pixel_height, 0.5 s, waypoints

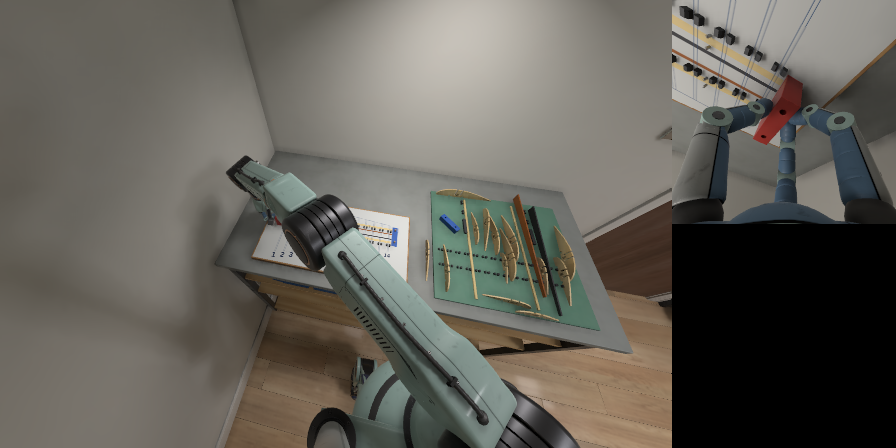R -216 682 488, 12 98 17, -97 8 22, 13, tips 0 -21 146, 7 9 142, -7 9 142. Base. Camera 737, 0 84 54, 100 0 0

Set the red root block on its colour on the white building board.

R277213054500500500520t500497500i515505504m486505504 B500500500
